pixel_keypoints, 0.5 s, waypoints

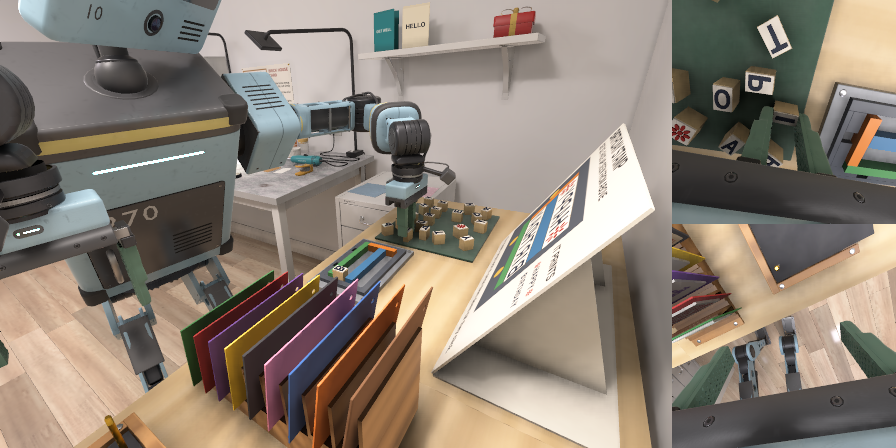R -264 97 328, 6 91 42, -74 32 -59, 110. L 163 11 753, 6 91 41, -62 36 -70, 23. Base. Camera 366, -7 -91 -41

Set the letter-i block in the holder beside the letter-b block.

L567420475561502482570493473 B500500500
